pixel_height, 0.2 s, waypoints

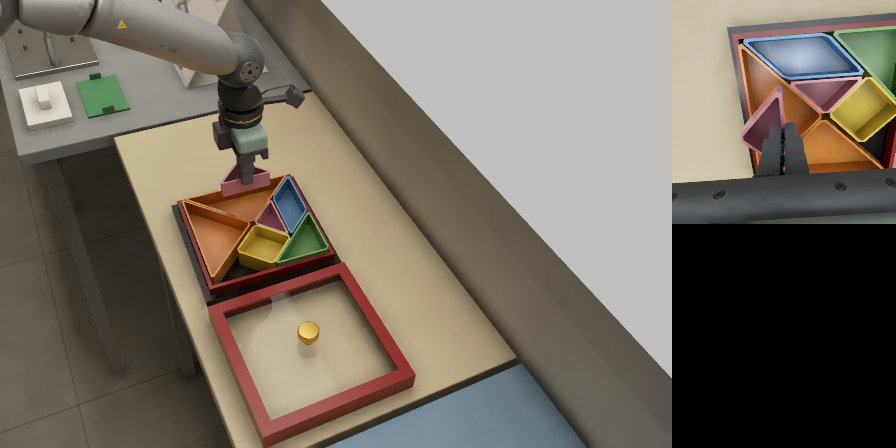R -115 754 852, 1 100 1, 40 0 -91, 2. Camera 853, 4 71 70, 100 -5 0

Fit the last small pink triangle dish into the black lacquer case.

R243200099500500500498
